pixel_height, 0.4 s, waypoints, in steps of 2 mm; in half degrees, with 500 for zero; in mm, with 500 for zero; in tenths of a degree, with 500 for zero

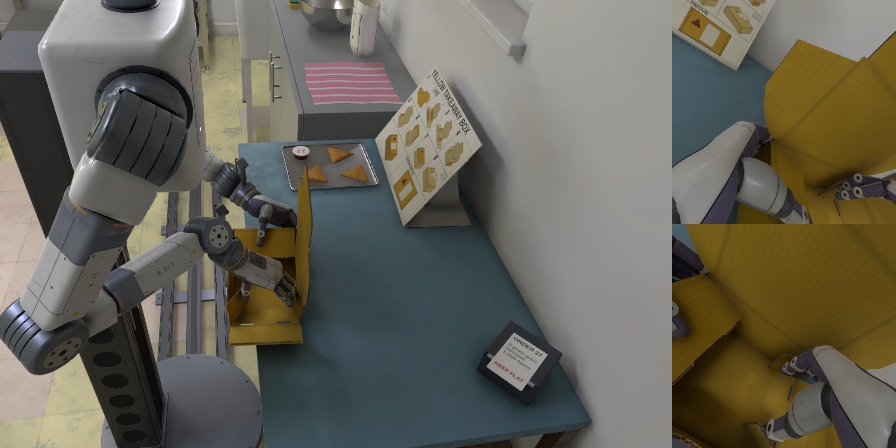R -83 907 771, 0 100 0, 99 0 12, 71, tips 15 7 127, 21 91 128, 3 96 126, -13 100 122, -28 100 105. L -54 898 929, 24 27 -93, -95 -11 -28, 96, tips 16 10 122, 21 -97 126, 4 -107 125, -13 -107 121, -29 -105 102. Base. Camera 1761, 5 67 74, 100 -8 0

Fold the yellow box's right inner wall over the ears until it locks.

R264293427500500500512t500491498i500507498m500502500r500500500l500501500 L283241431500500500498t499498501i500502501m500500500r500501500l500500500 B500500500
